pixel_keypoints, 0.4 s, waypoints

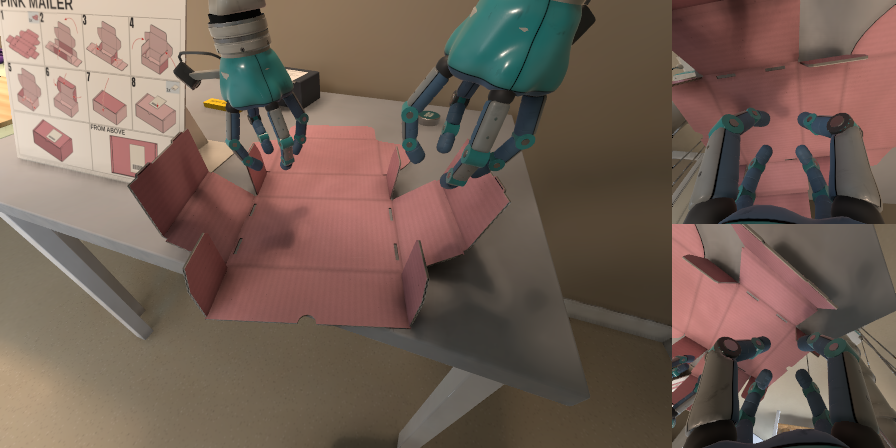R 109 -64 266, -14 66 74, -19 71 -67, 43, tips 0 -28 123, 29 0 123, 0 28 123, -28 0 123. L -85 -100 387, 11 72 68, -56 -52 65, 44, tips 0 29 123, 29 0 124, 0 -28 123, -28 0 123. Base. Head 2 44. Camera 1100, 0 -72 -69

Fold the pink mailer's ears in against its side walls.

R683228476582404487633467532t500499500i501500500m500501500r499500500 L393226552427356548409386534t500501501i500500500m500500500r499500500 B500500500
